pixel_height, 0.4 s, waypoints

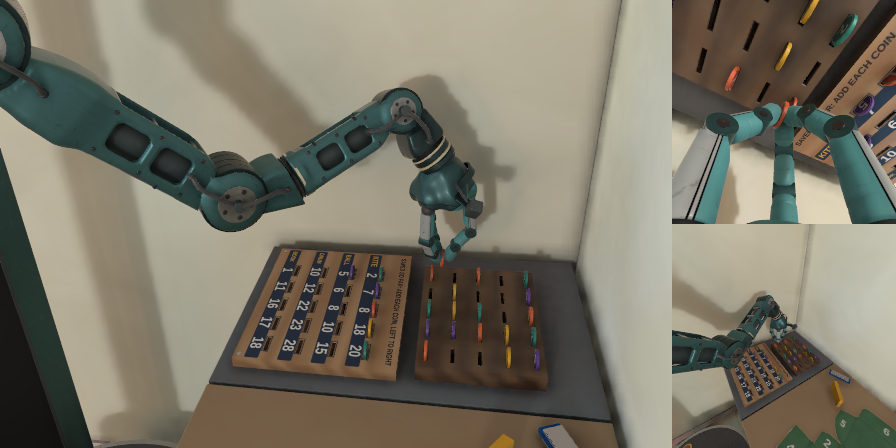R 145 550 880, 1 100 0, -99 1 17, 1, tips 0 -11 153, 6 4 152, -6 4 151. Base. Camera 628, -2 49 87, 100 4 0

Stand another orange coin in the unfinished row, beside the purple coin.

R379254080499500499501t500517490i485490489m514491490 B500500500
